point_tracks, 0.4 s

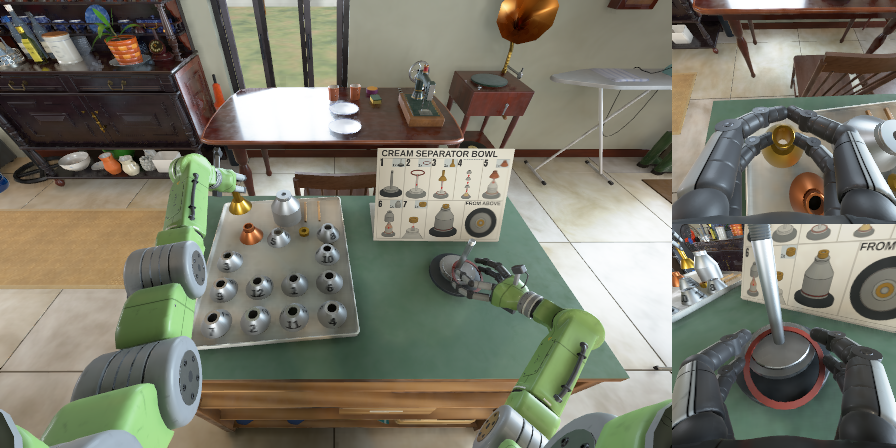R 382 136 784, -49 -34 80, 86 -31 40, 65, tips 18 -44 147, 18 37 147, -18 55 147, -18 -55 147. L -336 -130 915, 5 -2 100, 100 5 -5, 0, tips 18 8 142, 18 -4 141, -18 -17 145, -18 16 146. Base. Camera 710, 0 -70 -72
0: (511.1, 293.6, 0.688)
1: (458.6, 276.5, 0.767)
2: (478.7, 265.1, 0.801)
3: (0.018, -0.044, 0.147)
4: (0.018, 0.037, 0.147)
5: (-0.018, 0.055, 0.147)
6: (-0.018, -0.055, 0.147)
10: (216.5, 178.9, 0.795)
11: (236.8, 184.2, 0.914)
12: (231.0, 183.9, 0.915)
13: (0.018, 0.008, 0.142)
14: (0.018, -0.004, 0.141)
15: (-0.018, -0.017, 0.145)
16: (-0.018, 0.016, 0.146)
base: (0.000, 0.000, 0.000)

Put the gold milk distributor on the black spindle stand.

0: (510.1, 287.9, 0.682)
1: (454.2, 275.8, 0.762)
2: (480.6, 261.1, 0.804)
3: (0.018, -0.053, 0.146)
4: (0.018, 0.053, 0.146)
5: (-0.018, 0.052, 0.147)
6: (-0.018, -0.052, 0.146)
10: (216.5, 178.8, 0.794)
11: (237.5, 184.1, 0.913)
12: (230.2, 183.8, 0.915)
13: (0.018, 0.011, 0.143)
14: (0.018, -0.005, 0.141)
15: (-0.018, -0.005, 0.141)
16: (-0.018, 0.004, 0.141)
